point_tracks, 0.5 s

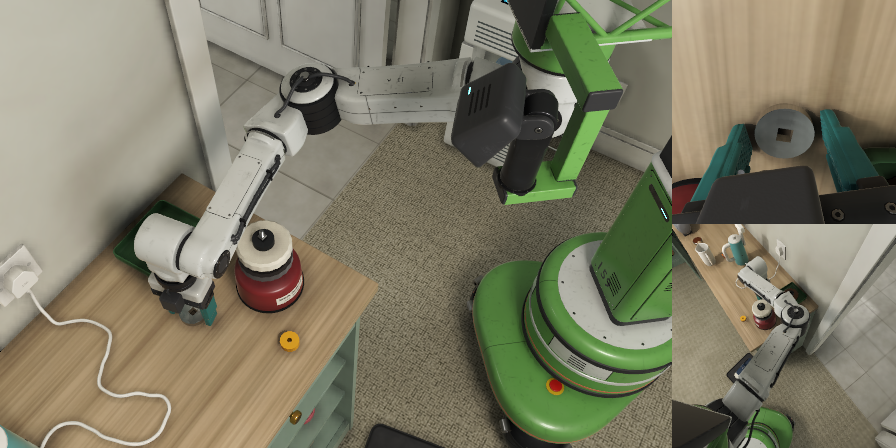R -260 156 1186, 0 57 82, -95 -26 19, 63. Base. Camera 1080, 0 -57 -82
0: (178.0, 275.7, 1.087)
1: (212.0, 315.9, 1.178)
2: (170.6, 302.7, 1.193)
base: (0.000, 0.000, 0.000)

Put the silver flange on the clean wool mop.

0: (178.1, 275.8, 1.087)
1: (202.4, 312.5, 1.182)
2: (180.5, 305.5, 1.190)
